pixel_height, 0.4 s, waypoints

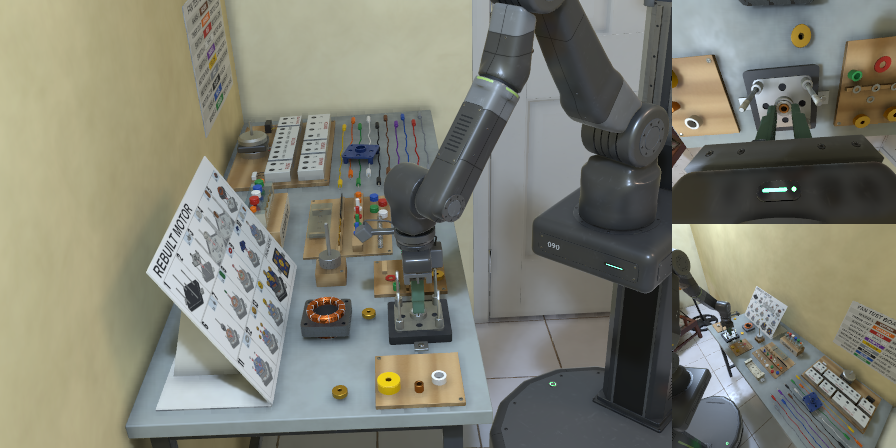R 76 776 1126, 0 100 0, 3 0 100, 21. Base. Camera 826, -4 47 88, 100 9 0

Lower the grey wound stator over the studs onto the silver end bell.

R414270115500500500500 B500500500
